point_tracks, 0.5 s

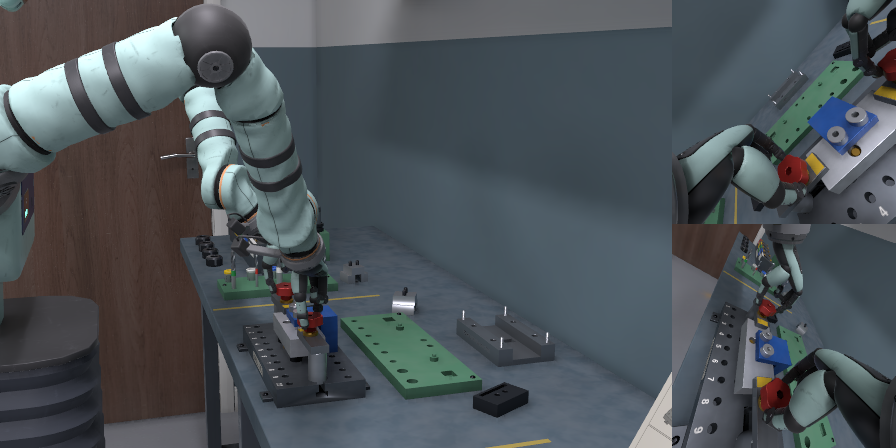R -39 142 1237, 0 98 20, 40 -18 90, 19, tips 11 17 104, 12 59 105, 6 37 56. L -85 107 1401, 0 98 20, -96 6 -29, 19, tips 14 -17 104, 12 -60 105, 6 -37 56. Base. Camera 500, -1 -98 -20
0: (309.3, 239.3, 1.213)
1: (304.1, 319.7, 1.220)
2: (315.0, 312.5, 1.254)
3: (0.011, 0.017, 0.104)
4: (0.012, 0.059, 0.105)
5: (0.006, 0.037, 0.056)
10: (284.7, 217.0, 1.377)
11: (274.6, 286.1, 1.396)
12: (296.6, 284.2, 1.407)
13: (0.014, -0.017, 0.104)
14: (0.012, -0.060, 0.105)
15: (0.006, -0.037, 0.056)
base: (0.000, 0.000, 0.000)

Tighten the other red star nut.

0: (308.5, 238.5, 1.215)
1: (302.2, 316.2, 1.235)
2: (317.1, 314.5, 1.242)
3: (0.014, 0.030, 0.101)
4: (0.014, 0.047, 0.102)
5: (0.006, 0.037, 0.053)
10: (284.3, 217.1, 1.380)
11: (279.7, 284.3, 1.409)
12: (291.3, 286.1, 1.397)
13: (0.013, -0.029, 0.102)
14: (0.014, -0.048, 0.102)
15: (0.006, -0.037, 0.054)
